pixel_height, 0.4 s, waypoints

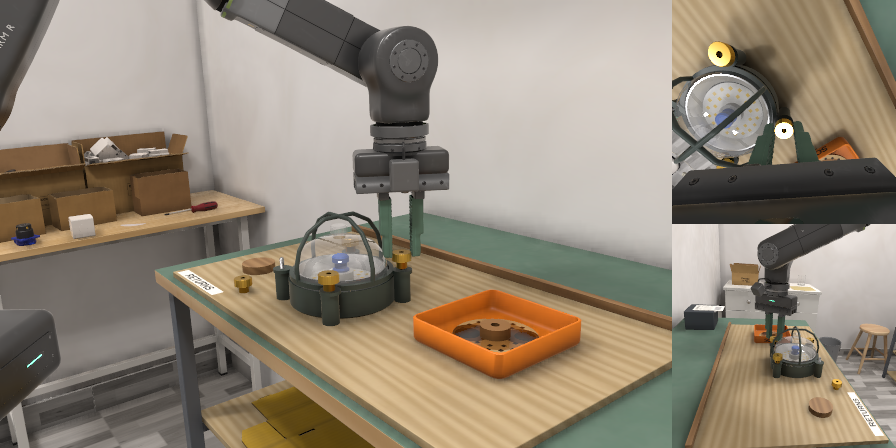R 71 218 741, -1 100 0, 100 1 4, 24. Camera 298, -1 24 97, 100 5 0

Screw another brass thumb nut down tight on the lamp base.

R400246080500603500477
